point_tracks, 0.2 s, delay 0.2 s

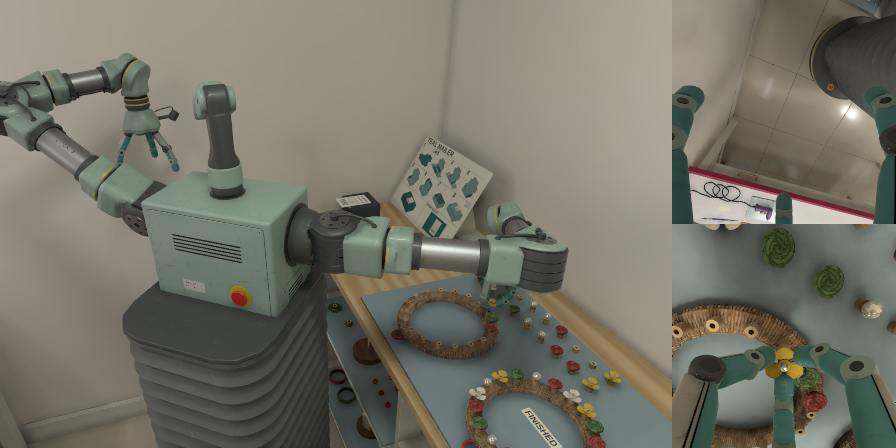R 400 199 1223, 0 88 47, 31 45 -84, 19, tips 0 -17 146, 16 9 146, -15 9 146. L -504 -164 1279, 1 88 47, 94 15 -30, 142, tips 0 82 147, 71 -41 147, -71 -41 147. Base. Camera 1657, -1 -88 -48
0: (497.0, 260.9, 1.166)
1: (485.4, 295.7, 1.239)
2: (494.2, 304.5, 1.206)
3: (0.000, -0.017, 0.146)
4: (0.016, 0.009, 0.146)
5: (-0.015, 0.009, 0.146)
10: (139.6, 118.5, 1.222)
11: (173.8, 165.7, 1.255)
12: (124.5, 158.9, 1.304)
13: (0.000, 0.082, 0.147)
14: (0.071, -0.041, 0.147)
15: (-0.071, -0.041, 0.147)
base: (0.000, 0.000, 0.000)

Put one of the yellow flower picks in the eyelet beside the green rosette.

0: (496.6, 264.3, 1.171)
1: (486.6, 300.3, 1.238)
2: (492.1, 305.9, 1.217)
3: (0.000, -0.013, 0.145)
4: (0.010, 0.006, 0.143)
5: (-0.009, 0.006, 0.144)
10: (139.6, 118.5, 1.222)
11: (173.9, 165.7, 1.255)
12: (124.6, 158.9, 1.304)
